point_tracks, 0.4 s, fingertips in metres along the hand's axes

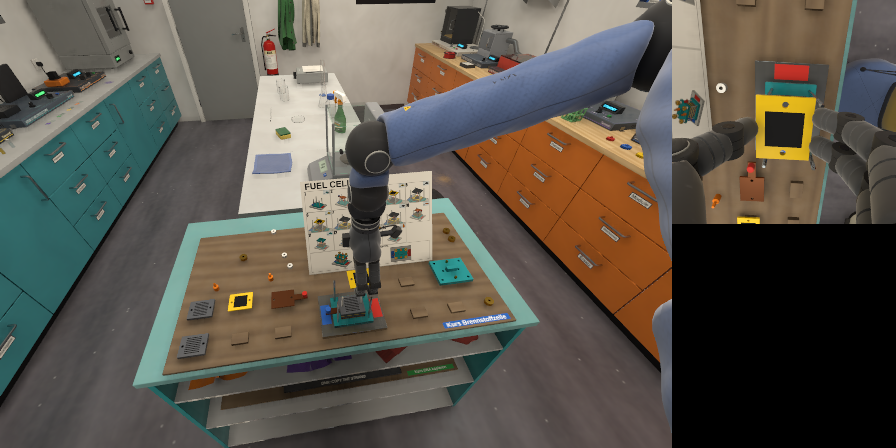R 65 132 724, 2 73 68, 14 67 -73, 51, tips 0 -37 177, 15 36 178, -15 37 178. Base. Head -4 42. Camera 756, 0 -74 -67
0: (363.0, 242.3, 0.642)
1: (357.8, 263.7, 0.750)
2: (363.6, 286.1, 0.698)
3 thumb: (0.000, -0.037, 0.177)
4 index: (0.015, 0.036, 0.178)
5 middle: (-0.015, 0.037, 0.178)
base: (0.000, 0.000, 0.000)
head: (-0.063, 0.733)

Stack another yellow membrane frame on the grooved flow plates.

0: (353.5, 250.1, 0.642)
1: (349.9, 272.8, 0.743)
2: (354.0, 290.8, 0.702)
3 thumb: (0.000, -0.027, 0.175)
4 index: (0.015, 0.028, 0.176)
5 middle: (-0.015, 0.029, 0.177)
head: (-0.066, 0.733)
